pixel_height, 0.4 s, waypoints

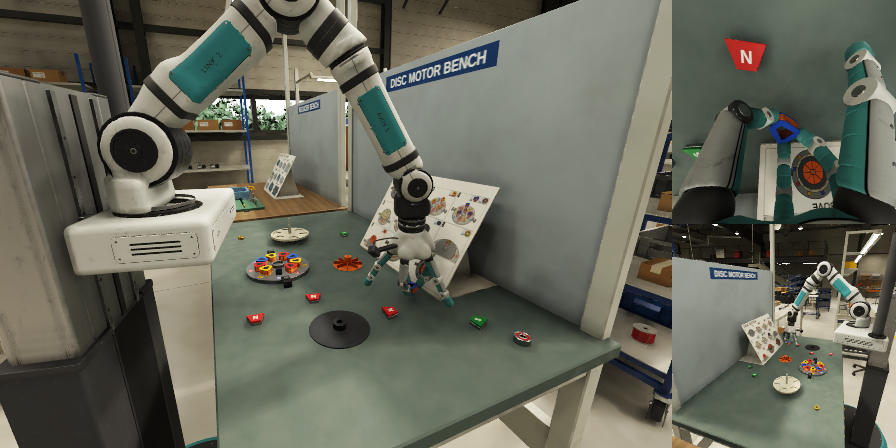R 175 350 656, 6 99 9, 51 -10 85, 31, tips 0 -24 146, 97 -32 141, 14 19 146, -14 19 146, -96 -31 143. Base. Camera 389, 0 28 96, 100 1 0

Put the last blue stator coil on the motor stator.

R390277049501558500486t500511495i492502504m495493496r506492495l495499496 B500500500
